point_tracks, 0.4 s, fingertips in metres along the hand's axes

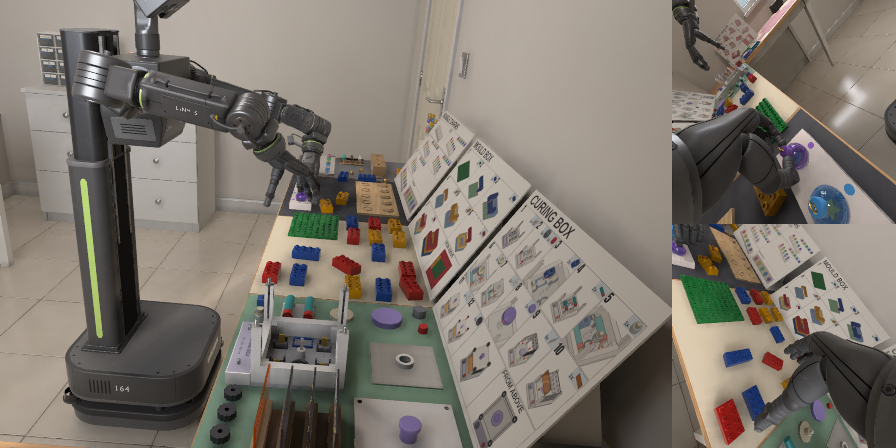R -95 -50 1063, -7 93 37, 88 -11 46, 81, tips 13 -10 103, 18 89 104, 3 90 105, -11 90 102, -24 88 86. L -99 -95 1511, -7 93 36, 16 -34 93, 7, tips 14 -24 90, 15 -51 92, 6 -37 56, -8 -35 50, -18 -34 45. Base. Camera 515, 8 -93 -36
0: (291.6, 142.2, 1.019)
1: (266.3, 201.3, 1.040)
2: (311.0, 197.0, 1.086)
3 thumb: (0.013, -0.010, 0.103)
4 index: (0.018, 0.089, 0.104)
5 middle: (0.003, 0.090, 0.105)
6 ring: (-0.011, 0.090, 0.102)
7 little: (-0.024, 0.088, 0.086)
10: (303.4, 150.9, 1.468)
11: (302.5, 189.5, 1.523)
12: (300.5, 192.1, 1.498)
13 thumb: (0.014, -0.024, 0.090)
14 index: (0.015, -0.051, 0.092)
15 middle: (0.006, -0.037, 0.056)
16 ring: (-0.008, -0.035, 0.050)
17 little: (-0.018, -0.034, 0.045)
base: (0.000, 0.000, 0.000)

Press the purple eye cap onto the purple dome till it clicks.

0: (291.6, 142.1, 1.019)
1: (266.3, 201.2, 1.040)
2: (311.0, 197.0, 1.086)
10: (303.4, 150.9, 1.468)
11: (302.7, 189.3, 1.525)
12: (300.3, 192.3, 1.496)
13 thumb: (0.014, -0.022, 0.090)
14 index: (0.014, -0.056, 0.092)
15 middle: (0.006, -0.037, 0.061)
16 ring: (-0.008, -0.035, 0.053)
17 little: (-0.018, -0.033, 0.048)
